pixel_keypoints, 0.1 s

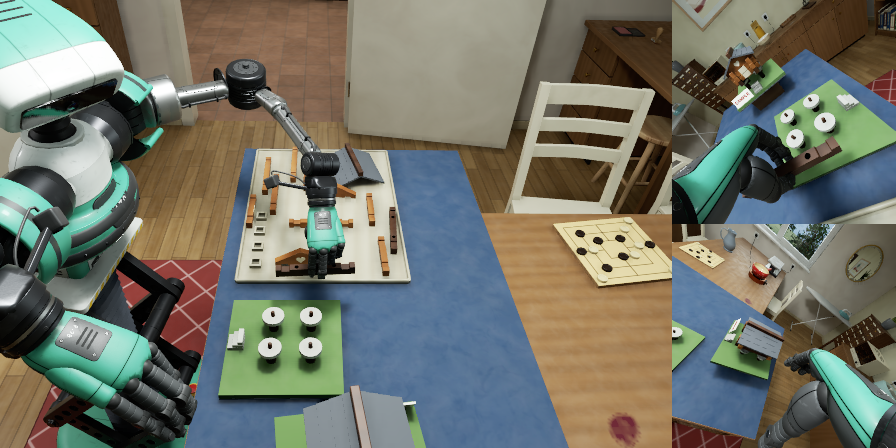R -218 189 564, -2 76 64, 99 10 -9, 96, tips 15 -12 123, 21 106 124, 4 106 125, -13 107 122, -28 104 102. L -43 94 1120, -5 77 64, -13 -64 76, 11, tips 14 -33 124, 25 -58 126, 6 -60 125, -10 -43 56, -22 -42 51. Base. Camera 915, 3 -76 -64

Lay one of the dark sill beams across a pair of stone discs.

R270654500248749500350770500 L471529455470589453471600460t503482494i498510496m500508497r500500500l501500500 B500500500
